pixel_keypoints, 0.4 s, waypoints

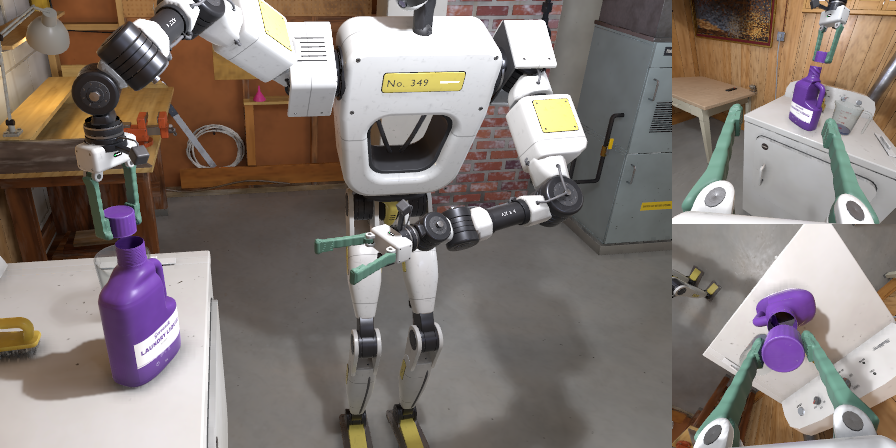R -400 -2 1106, -3 89 46, -46 40 -79, 56. L 1 75 1240, -85 23 -48, -53 -40 75, 124. Camera 837, 2 -89 -46

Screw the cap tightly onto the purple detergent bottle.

R286417508304500500278518505 L546531500482531500519577500
